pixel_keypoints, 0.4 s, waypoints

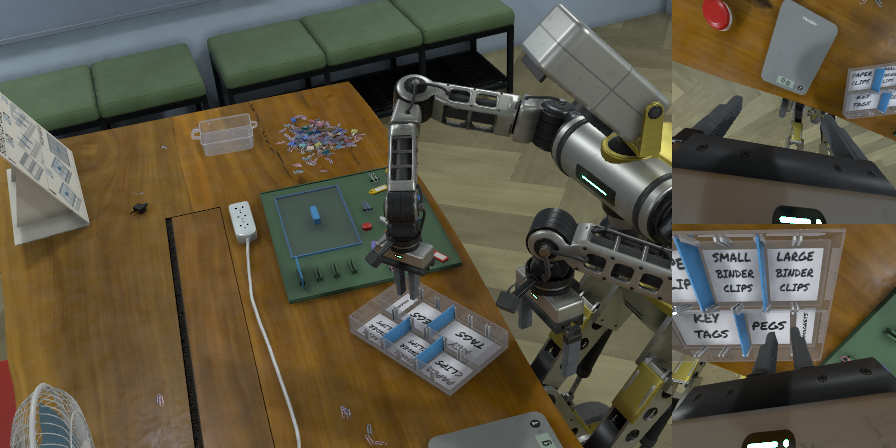R 148 137 1803, 11 81 58, -82 -26 51, 20. L 325 185 1348, 10 81 57, -37 -50 78, 110. Base. Camera 1238, -10 -81 -57

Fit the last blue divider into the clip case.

R524507527540576527518572524 L710587500 B500500500
